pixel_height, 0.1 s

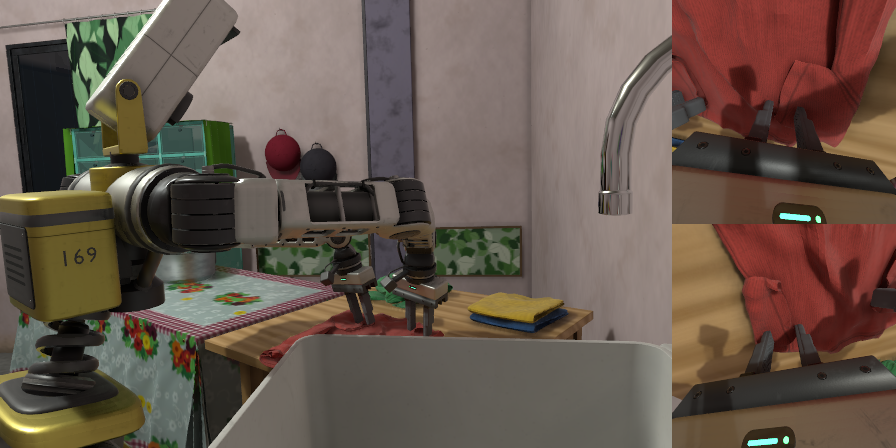R 165 378 1151, 1 97 23, -72 -15 67, 31. L 48 378 1241, 24 97 3, -63 13 77, 31. Base. Camera 400, -1 12 99, 100 5 0

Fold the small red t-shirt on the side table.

R418327022 L363318022 B500500500
